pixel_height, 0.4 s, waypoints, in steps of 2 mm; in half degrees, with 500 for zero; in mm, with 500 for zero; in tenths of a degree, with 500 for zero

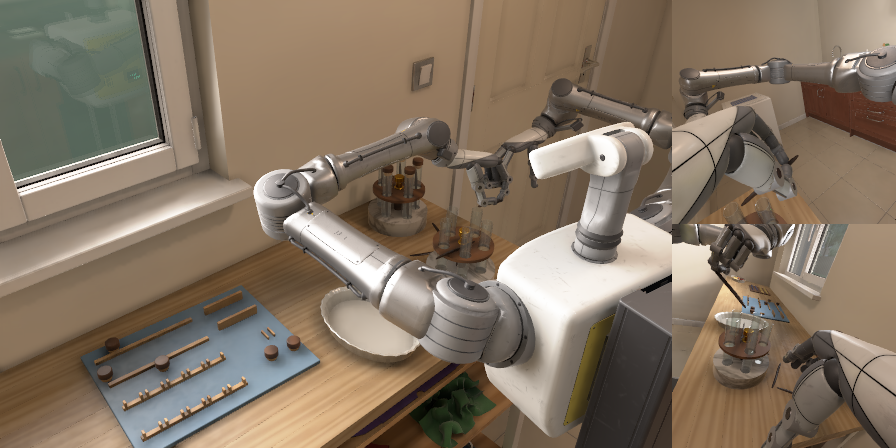R 459 774 1408, -12 93 -35, -97 -18 -16, 104, tips 9 -10 133, 25 112 135, 6 113 135, -11 113 131. L 345 685 1157, 39 87 -29, -88 26 -41, 0, tips 18 -43 122, 19 -60 123, 7 -48 70, -11 -45 62. Base. Camera 1799, 0 54 84, 100 1 0

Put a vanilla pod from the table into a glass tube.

R514181512t500500500i500500500m500500500r500500500 L479181574463472479500t500495499i500504498m500500500r500500500 B500500500
